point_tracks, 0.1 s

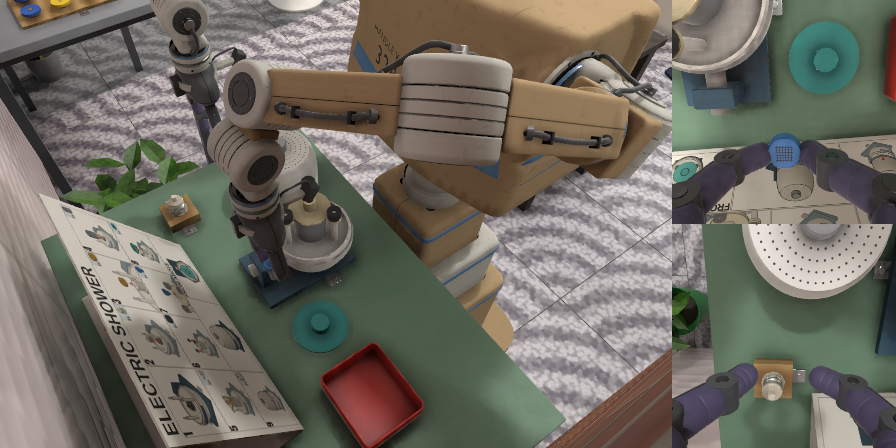R -219 -160 922, 0 60 80, 55 67 -50, 33, tips 0 -25 146, 0 24 147. L -99 59 775, 0 59 81, 55 67 -49, 15, tips 0 17 145, 0 -15 145. Base. Camera 831, 0 -60 -80
0: (195.8, 76.1, 0.826)
1: (203.7, 123.5, 0.935)
2: (216.7, 141.0, 0.909)
3: (0.000, -0.025, 0.146)
4: (0.000, 0.024, 0.147)
10: (257.8, 214.1, 0.678)
11: (273.6, 271.4, 0.767)
12: (262.0, 254.5, 0.784)
13: (0.000, 0.017, 0.145)
14: (0.000, -0.015, 0.145)
base: (0.000, 0.000, 0.000)

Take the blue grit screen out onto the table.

0: (195.7, 76.2, 0.826)
1: (203.7, 123.5, 0.935)
2: (216.7, 141.1, 0.909)
4: (0.000, 0.024, 0.146)
10: (252.5, 250.1, 0.700)
11: (265.5, 298.6, 0.792)
12: (259.2, 288.8, 0.802)
13: (0.000, 0.003, 0.139)
14: (0.000, 0.004, 0.137)
